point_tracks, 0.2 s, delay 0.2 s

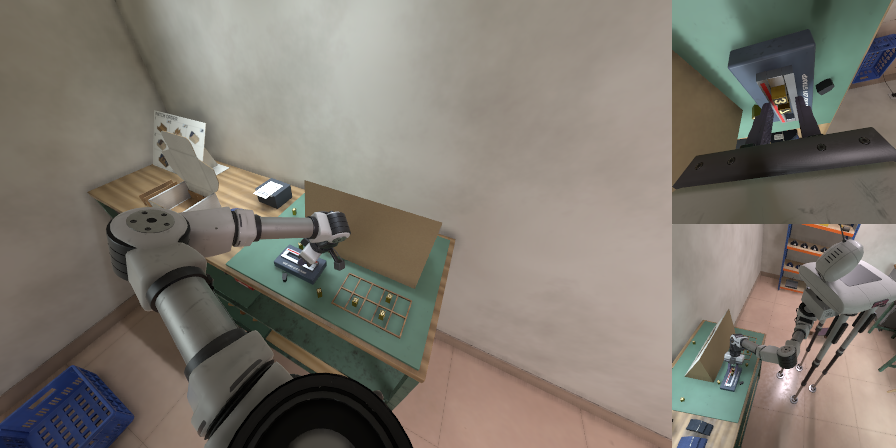R -102 111 746, -45 46 76, -48 60 -64, 32. Base. Head -9 43. Camera 1479, 0 -73 -68
0: (318.5, 242.5, 0.654)
1: (308.4, 251.5, 0.763)
2: (299.4, 262.5, 0.729)
base: (0.000, 0.000, 0.000)
head: (-0.150, 0.749)

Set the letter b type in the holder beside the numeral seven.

0: (318.1, 238.2, 0.636)
1: (308.3, 248.5, 0.744)
2: (299.5, 260.0, 0.711)
